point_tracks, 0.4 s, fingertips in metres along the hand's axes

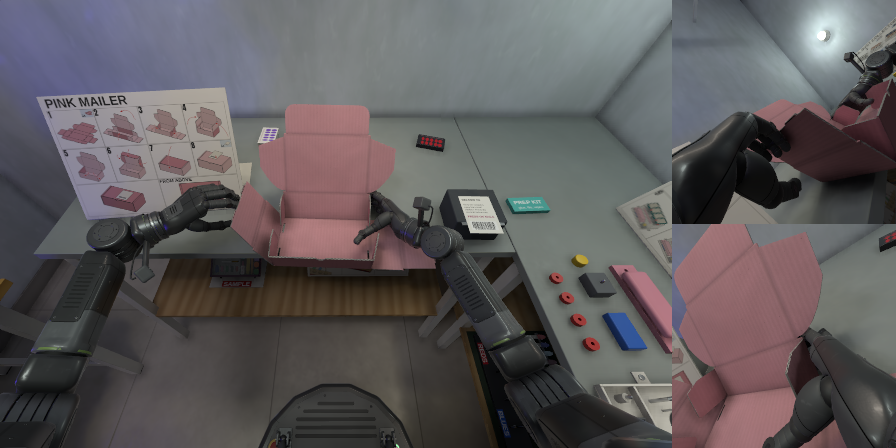R 48 -19 714, -93 13 34, 15 -71 69, 96, tips 15 -36 106, 21 130 107, 4 131 109, -13 130 104, -31 125 83. L -234 -21 647, 65 5 76, -56 71 43, 36, tips 15 -21 124, 21 -72 126, 4 -72 125, -12 -73 122, -27 -75 109. Base. Head 0 50. Camera 1378, 0 -61 -79
0: (402.6, 208.3, 0.674)
1: (351.8, 232.5, 0.674)
2: (356.4, 200.4, 0.754)
3 thumb: (0.015, -0.036, 0.106)
4 index: (0.021, 0.130, 0.107)
5 middle: (0.004, 0.131, 0.109)
6 ring: (-0.013, 0.130, 0.104)
7 little: (-0.031, 0.125, 0.083)
10: (175.9, 209.3, 0.556)
11: (227.5, 222.7, 0.659)
12: (237.5, 204.8, 0.635)
13 thumb: (0.015, -0.021, 0.124)
14 index: (0.021, -0.072, 0.126)
15 middle: (0.004, -0.072, 0.125)
16 ring: (-0.012, -0.073, 0.122)
17 little: (-0.027, -0.075, 0.109)
base: (0.000, 0.000, 0.000)
head: (-0.002, 0.871)

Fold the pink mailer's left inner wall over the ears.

0: (402.6, 208.4, 0.673)
1: (351.8, 232.5, 0.674)
2: (356.4, 200.4, 0.753)
3 thumb: (0.014, -0.036, 0.106)
4 index: (0.021, 0.130, 0.106)
5 middle: (0.004, 0.131, 0.108)
7 little: (-0.031, 0.124, 0.084)
10: (205.6, 199.5, 0.563)
11: (252.7, 220.5, 0.659)
12: (265.4, 205.1, 0.632)
14 index: (0.022, -0.072, 0.125)
16 ring: (-0.012, -0.073, 0.121)
17 little: (-0.027, -0.076, 0.109)
head: (-0.005, 0.870)
